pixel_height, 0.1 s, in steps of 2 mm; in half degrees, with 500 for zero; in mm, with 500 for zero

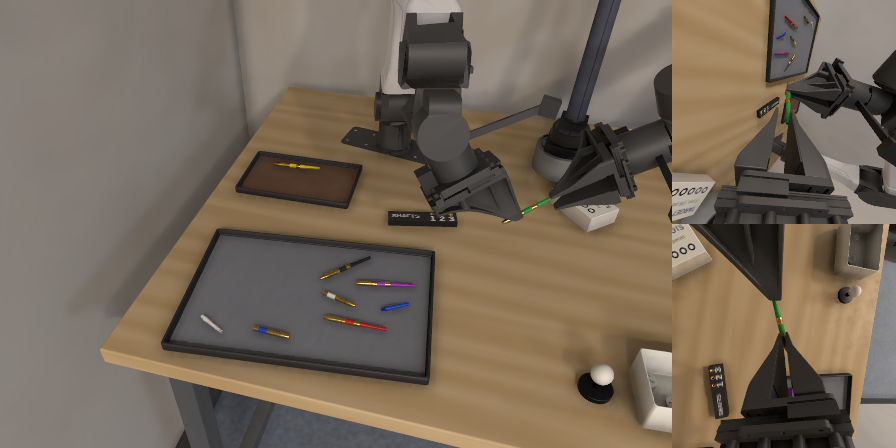R 234 476 591, 48 84 -23, 5 -30 -95, 6. L 292 459 596, -87 48 4, -47 -87 15, 16. Camera 1398, 0 64 77, 100 0 0

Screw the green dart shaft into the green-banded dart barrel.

R514210461500500500495 L560198469531484505503
